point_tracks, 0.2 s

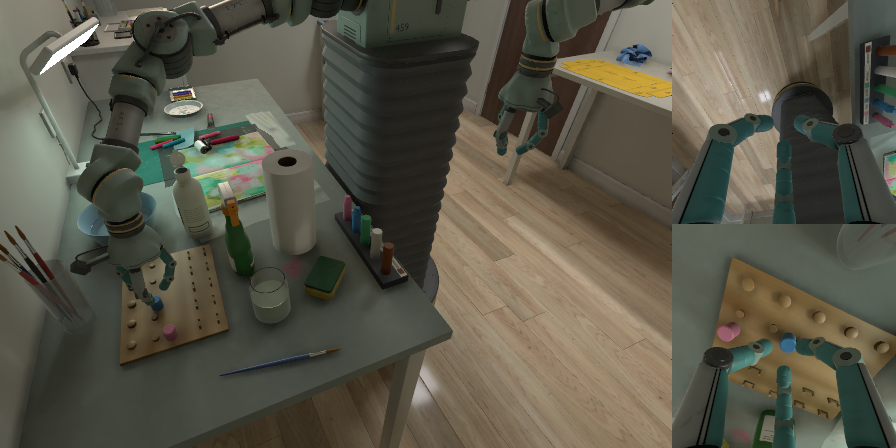R -371 133 751, 0 83 56, -28 -54 80, 31, tips 0 -24 147, 21 12 146, -21 12 147. L 362 -164 783, 0 76 65, -80 39 -46, 28, tips 0 22 147, 19 -11 147, -19 -11 146. Base. Camera 648, 0 -77 -64
0: (131.7, 241.4, 0.684)
1: (148.4, 298.3, 0.730)
2: (151.2, 280.9, 0.771)
3: (0.000, -0.024, 0.147)
4: (0.021, 0.012, 0.146)
5: (-0.021, 0.012, 0.147)
10: (527.5, 87.1, 0.705)
11: (501.6, 147.7, 0.772)
12: (515.0, 141.0, 0.794)
13: (0.000, 0.022, 0.147)
14: (0.019, -0.011, 0.147)
15: (-0.019, -0.011, 0.146)
base: (0.000, 0.000, 0.000)

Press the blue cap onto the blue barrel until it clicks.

0: (131.5, 243.6, 0.690)
1: (147.8, 299.9, 0.737)
2: (150.7, 282.5, 0.778)
3: (0.000, -0.024, 0.146)
4: (0.021, 0.012, 0.147)
5: (-0.021, 0.012, 0.146)
10: (527.6, 87.1, 0.705)
11: (501.6, 147.7, 0.772)
12: (515.1, 141.0, 0.794)
14: (0.020, -0.011, 0.146)
